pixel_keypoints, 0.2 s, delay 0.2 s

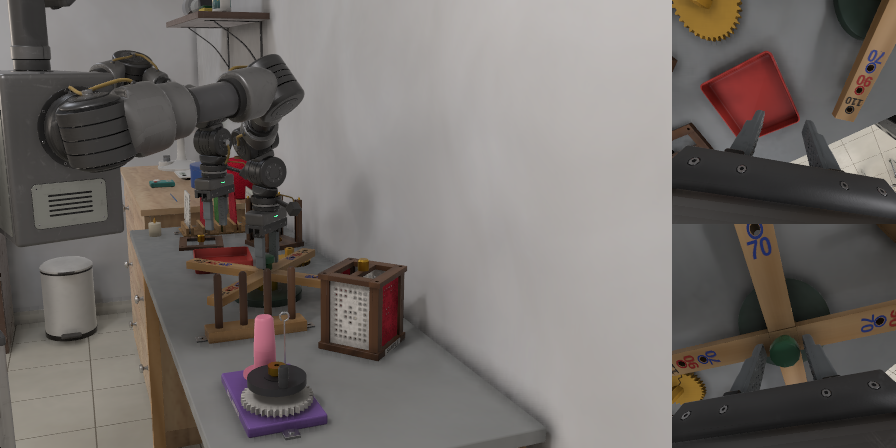R -158 84 1643, 0 97 23, -43 20 -88, 48. L -306 -3 1817, 0 97 23, -42 21 -88, 50. Base. Camera 541, 0 -97 -23

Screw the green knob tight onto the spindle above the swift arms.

R430477500436549494425556506 L378428500372501500388493500 B500500500
